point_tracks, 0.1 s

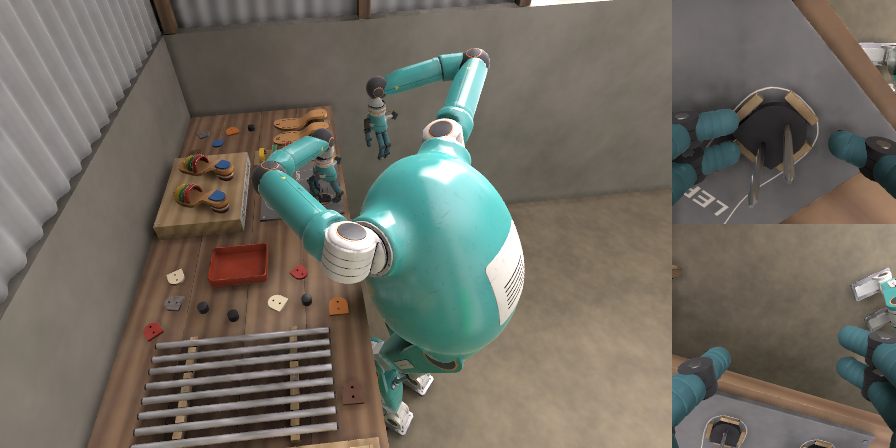R 144 -271 1453, 5 71 70, 47 60 -64, 72, tips 0 -45 146, 12 44 147, -12 44 146. L -34 -95 1415, 4 71 70, 76 44 -48, 55, tips 0 37 134, 12 -35 135, -12 -36 136. Base. Camera 956, -4 -71 -71
0: (375.5, 118.5, 1.369)
1: (368.0, 142.1, 1.483)
2: (381.7, 154.4, 1.424)
3: (0.000, -0.045, 0.146)
4: (0.012, 0.044, 0.147)
5: (-0.012, 0.044, 0.146)
10: (323.5, 168.5, 1.331)
11: (333.4, 200.3, 1.397)
12: (317.6, 191.7, 1.433)
13: (0.000, 0.037, 0.134)
14: (0.012, -0.035, 0.135)
15: (-0.012, -0.036, 0.136)
base: (0.000, 0.000, 0.000)

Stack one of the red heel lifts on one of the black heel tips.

0: (375.5, 118.5, 1.369)
1: (368.1, 142.1, 1.483)
2: (381.7, 154.4, 1.424)
10: (323.4, 168.0, 1.329)
11: (335.0, 200.8, 1.392)
12: (316.0, 190.4, 1.435)
13: (0.000, 0.045, 0.145)
14: (0.012, -0.044, 0.146)
15: (-0.012, -0.044, 0.147)
